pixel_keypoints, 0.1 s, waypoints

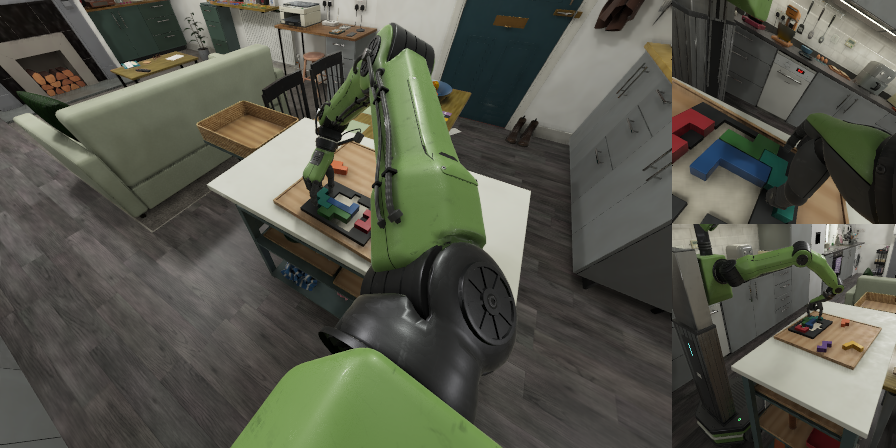R -40 -86 691, 8 69 72, -60 61 -52, 38, tips 15 10 124, 15 83 125, 6 43 68, -10 41 60. Base. Head -53 52. Camera 548, 0 -62 -78

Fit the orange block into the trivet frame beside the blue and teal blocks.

R481404493491450490481462497t500501500i500500500m500500506r500499505 B500500500 E503500
